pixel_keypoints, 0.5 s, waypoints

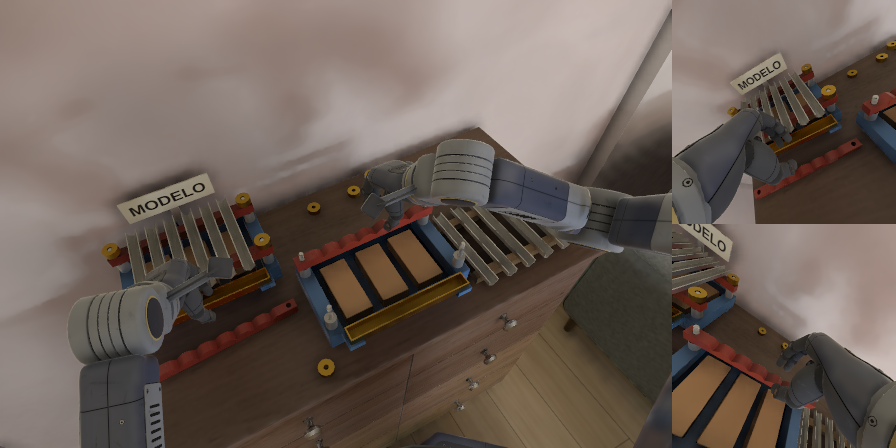R 78 -16 707, -3 58 81, -45 -73 51, 27, tips 15 26 124, 24 67 125, 6 68 125, -10 40 65, -21 39 59. L -202 123 637, 23 53 82, 46 68 -57, 28, tips 15 -25 124, 24 -68 125, 6 -68 125, -10 -40 66, -21 -39 59. Base. Camera 1588, -7 -62 -78

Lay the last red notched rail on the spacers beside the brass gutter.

R483471426487547448475517442t500501500i500500500m500499500r500500500l500501499 L244659493312709494306670494t500499500i500500500r500500500l500500500 B500500500
